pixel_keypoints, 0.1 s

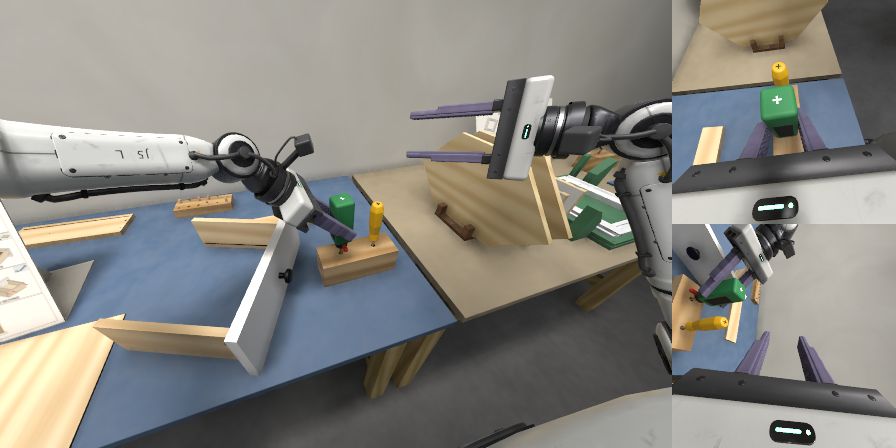R 144 -158 400, -82 -19 55, 0 -94 -33, 52. L 19 7 491, 65 39 66, 36 60 -71, 42. Base. Camera 468, 0 -77 -64

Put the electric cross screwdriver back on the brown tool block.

R660364499 L467467500516524477500485520
